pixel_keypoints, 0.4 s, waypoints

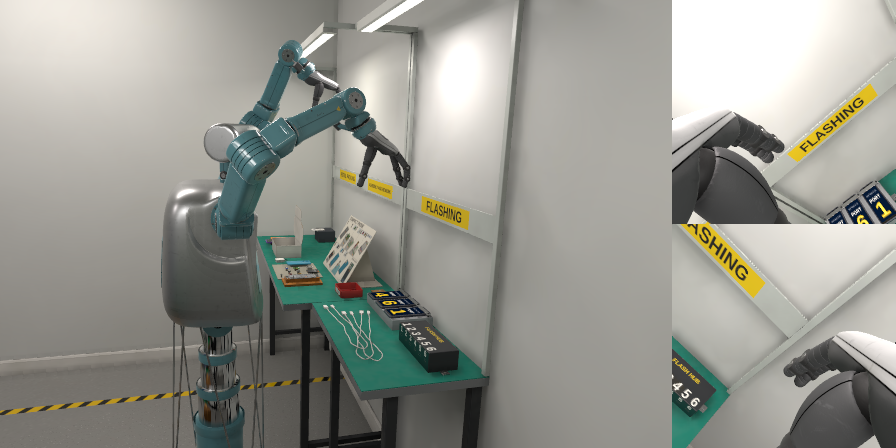R 120 -109 1246, -2 98 19, 96 -3 29, 96, tips 15 -12 123, 21 106 124, 4 106 125. L -20 -359 1546, 9 97 23, -95 15 -26, 96, tips 15 12 123, 21 -106 124, 4 -106 125. Base. Camera 706, 2 -98 -19

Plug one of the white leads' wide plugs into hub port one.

R547367500 L489277500476336500510331500 B560394486
